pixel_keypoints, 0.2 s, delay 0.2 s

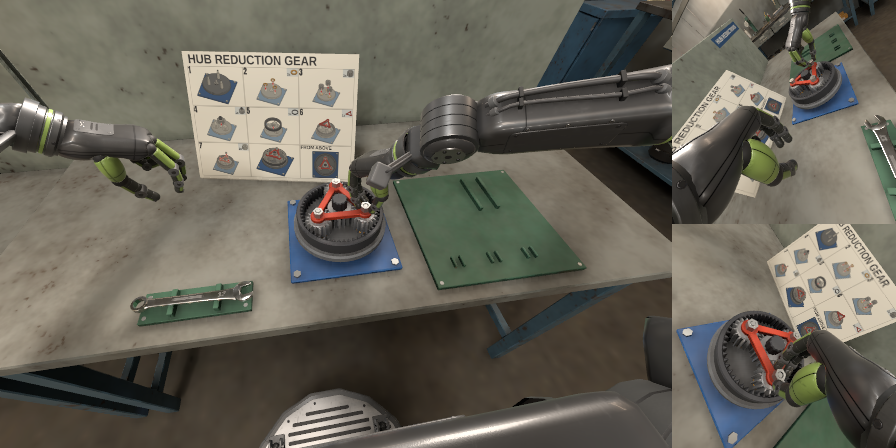R 59 -39 524, 1 65 76, -67 -56 49, 10, tips 14 33 124, 24 59 125, 6 58 125, -10 42 56, -22 41 51. L -291 -60 458, 16 57 81, -86 48 -17, 26, tips 15 -27 124, 23 -67 126, 6 -67 125, -10 -40 66, -21 -39 59. Base. Head -9 50. Camera 484, 0 -64 -77

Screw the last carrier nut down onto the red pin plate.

R534390503529474504529464501t503511497i499495498m500497499r500500500l500500500 L269356500315456499344436501t500500500i500500500m500499500r500500499l500500500 B500500500
